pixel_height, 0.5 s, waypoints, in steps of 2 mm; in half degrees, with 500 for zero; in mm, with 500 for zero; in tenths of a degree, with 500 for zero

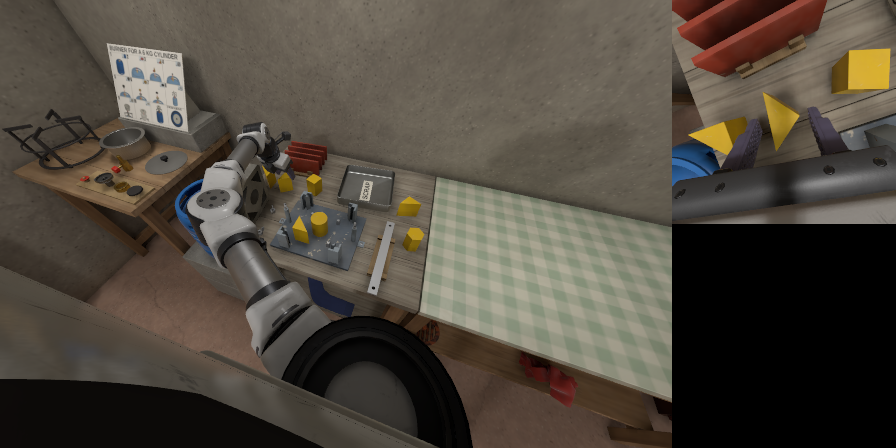R -198 568 699, 17 92 34, 88 0 -47, 57. Base. Camera 1431, 0 79 62, 100 0 0

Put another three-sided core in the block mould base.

R286178418499498500500 B500500500
